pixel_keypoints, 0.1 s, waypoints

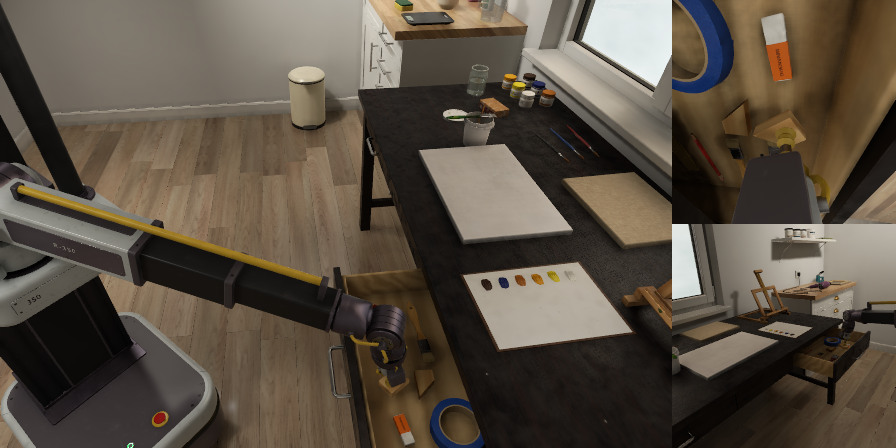R 117 335 945, 13 75 64, -93 32 -19, 0. Camera 915, 0 -76 -65

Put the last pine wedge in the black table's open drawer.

R549696519557741516549746517
